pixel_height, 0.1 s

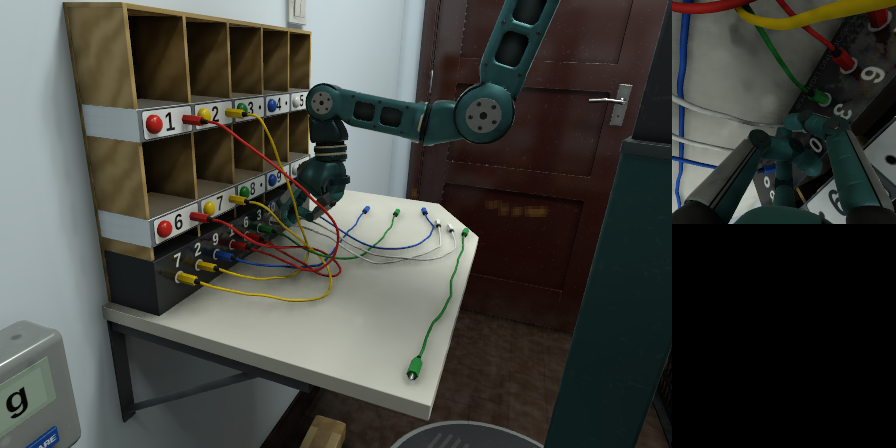R -77 310 824, -52 85 13, -77 -53 36, 15, tips 0 30 106, 7 4 147, -8 5 148. Base. Camera 353, 1 35 94, 100 -4 0

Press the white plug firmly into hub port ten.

R290223043500500500513i510506499m490506499 B500500500
